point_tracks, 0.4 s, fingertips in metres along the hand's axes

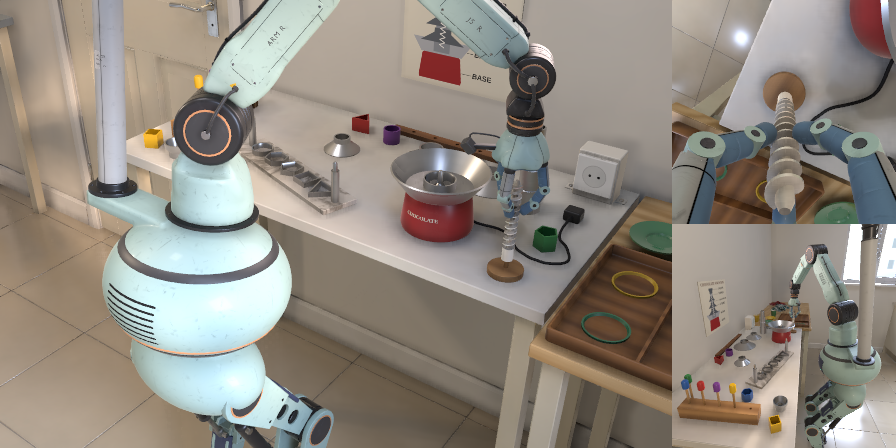R 316 -31 1377, 0 86 52, 60 -41 69, 17, tips 0 -16 146, 15 8 146, -15 9 146. Base. Camera 828, 0 -86 -52
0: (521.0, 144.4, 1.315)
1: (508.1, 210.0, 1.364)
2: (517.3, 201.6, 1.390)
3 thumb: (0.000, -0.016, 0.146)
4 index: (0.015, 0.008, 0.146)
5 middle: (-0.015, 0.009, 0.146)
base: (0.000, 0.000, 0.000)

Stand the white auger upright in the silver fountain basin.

0: (523.1, 129.1, 1.300)
1: (511.7, 194.3, 1.355)
2: (517.3, 189.3, 1.370)
3 thumb: (0.000, -0.007, 0.142)
4 index: (0.002, 0.001, 0.139)
5 middle: (-0.002, 0.001, 0.140)
